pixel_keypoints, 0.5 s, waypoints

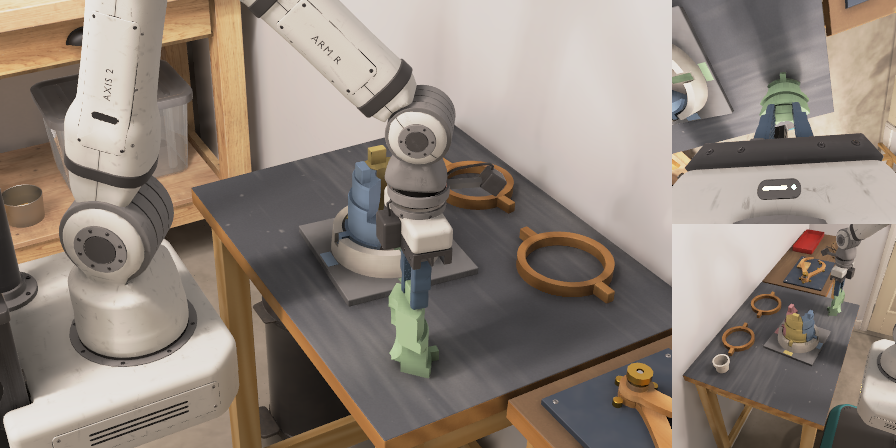R 95 80 1185, 2 84 55, 25 53 -81, 24. Camera 832, -1 -84 -55

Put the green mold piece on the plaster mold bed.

R579415504575536496578550512
